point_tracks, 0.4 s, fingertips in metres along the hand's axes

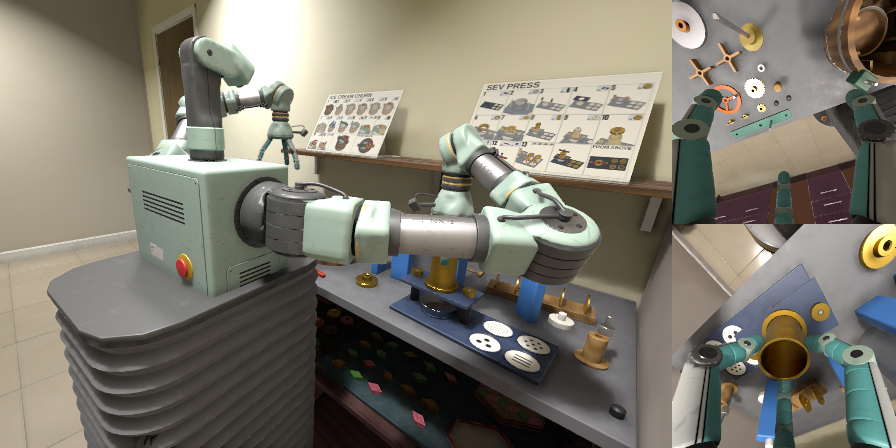R 251 69 701, -4 96 28, 37 -24 90, 52, tips 0 -34 146, 29 18 146, -29 17 146. L -205 -224 1142, -4 96 28, 80 20 -57, 142, tips 0 82 147, 71 -41 147, -71 -41 147. Base. Camera 1213, 4 -96 -28
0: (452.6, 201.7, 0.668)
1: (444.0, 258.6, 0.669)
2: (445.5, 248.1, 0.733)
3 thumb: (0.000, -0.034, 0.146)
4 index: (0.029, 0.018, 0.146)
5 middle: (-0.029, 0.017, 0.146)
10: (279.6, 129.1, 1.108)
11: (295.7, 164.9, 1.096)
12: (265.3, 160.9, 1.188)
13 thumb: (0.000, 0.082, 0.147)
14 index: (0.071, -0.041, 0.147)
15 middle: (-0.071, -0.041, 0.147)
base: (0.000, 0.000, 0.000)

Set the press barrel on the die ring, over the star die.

0: (452.9, 200.3, 0.667)
1: (448.0, 258.5, 0.662)
2: (442.3, 245.8, 0.739)
3 thumb: (0.000, -0.038, 0.146)
4 index: (0.032, 0.019, 0.146)
5 middle: (-0.032, 0.019, 0.146)
